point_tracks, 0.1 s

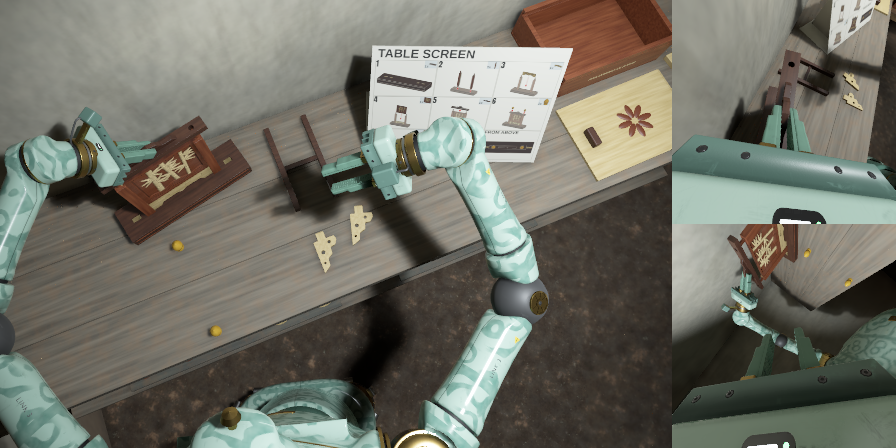R -3 -77 875, -90 24 36, 41 71 57, 30. L -373 -145 1013, 57 -21 79, 58 78 -21, 10. Base. Camera 1212, 0 -26 -96
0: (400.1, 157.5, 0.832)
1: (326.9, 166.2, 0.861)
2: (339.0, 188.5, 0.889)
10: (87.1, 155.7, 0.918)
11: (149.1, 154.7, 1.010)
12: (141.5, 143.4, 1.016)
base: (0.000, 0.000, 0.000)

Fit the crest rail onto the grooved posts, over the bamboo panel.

0: (400.2, 157.6, 0.832)
1: (327.1, 166.2, 0.861)
2: (339.2, 188.6, 0.889)
10: (88.6, 156.7, 0.922)
11: (149.1, 153.8, 1.014)
12: (143.9, 146.1, 1.019)
